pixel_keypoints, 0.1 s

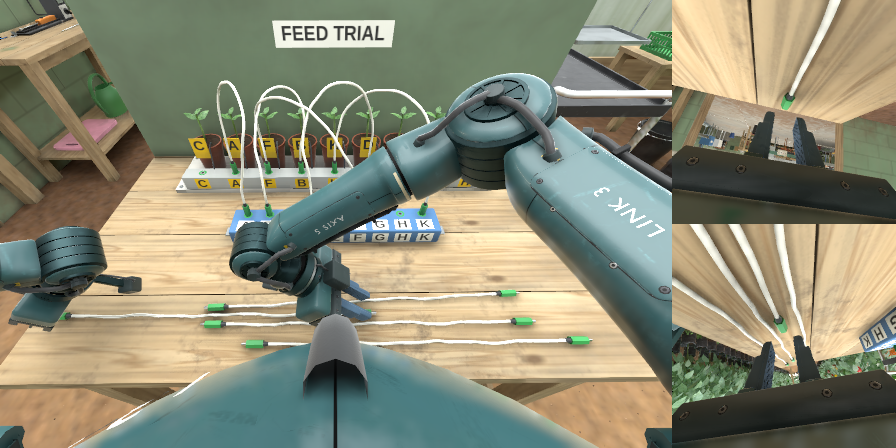R 44 136 470, 70 48 52, 1 -74 67, 25. L -486 141 467, -70 48 52, 2 75 -66, 25. Base. Head 0 48. Camera 481, 0 -67 -74

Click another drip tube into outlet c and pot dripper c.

R472583515524638520523605511 L232591521210647519227610518 B500500500 E500499
